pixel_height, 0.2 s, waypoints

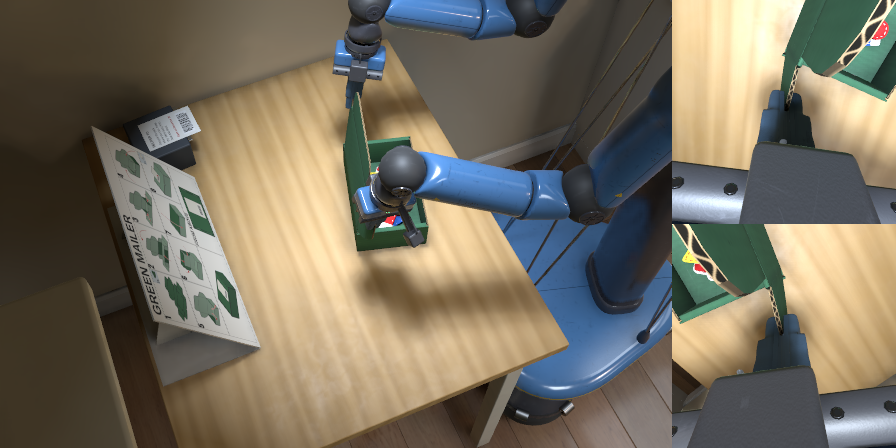R -5 1298 1051, -15 96 -22, -99 -13 9, 2. L 28 1297 773, -20 96 18, 94 13 32, 2. Base. Camera 1468, -3 86 51, 100 3 0

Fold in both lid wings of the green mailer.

R358101169496534500498 L377215170505466501498 B500500500
